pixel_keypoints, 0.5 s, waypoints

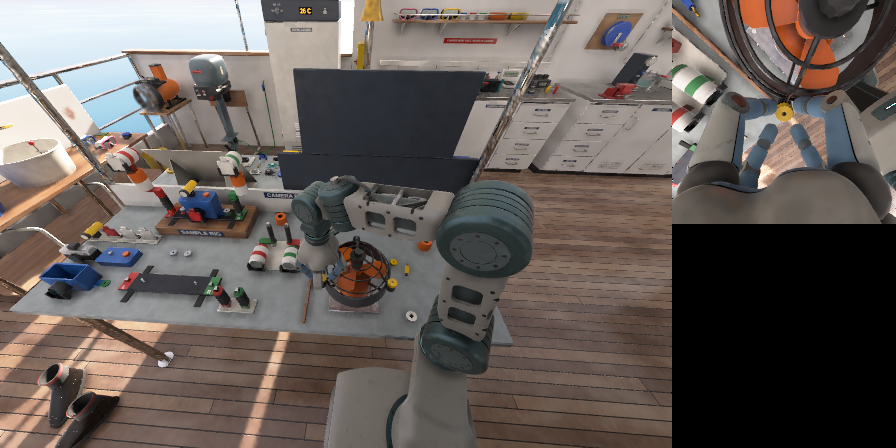R -43 143 636, 0 71 71, -4 71 -71, 33, tips 0 -26 158, 29 0 158, 0 26 157, -26 0 158. Base. Head 9 45. Camera 737, 0 -71 -71

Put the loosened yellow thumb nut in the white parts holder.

R482540517488569507481587522t500501500i496500499m500500500r500500500
